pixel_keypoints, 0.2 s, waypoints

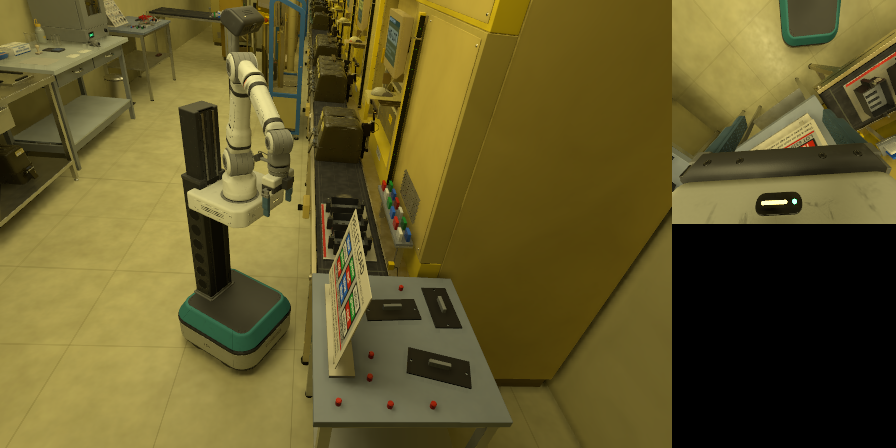R -193 -63 1291, -10 82 56, 49 -45 75, 110. Base. Camera 1048, 10 -82 -56

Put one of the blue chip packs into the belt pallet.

R442422500 B517497632
